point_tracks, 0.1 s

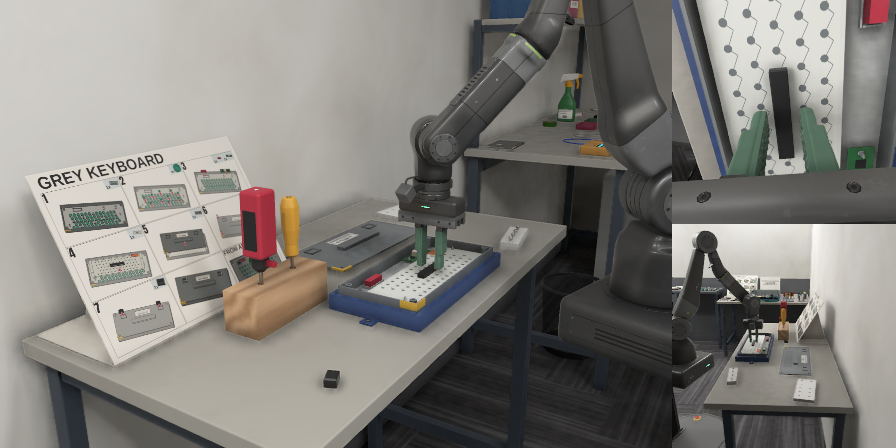R 173 66 1152, 2 96 28, -82 -15 55, 24. Base. Camera 448, -2 -96 -28
0: (431.1, 195.6, 1.118)
1: (440.4, 261.5, 1.140)
2: (418.6, 257.2, 1.164)
base: (0.000, 0.000, 0.000)

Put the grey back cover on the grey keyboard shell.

0: (421.0, 188.4, 1.144)
1: (433.3, 253.5, 1.163)
2: (406.4, 248.4, 1.193)
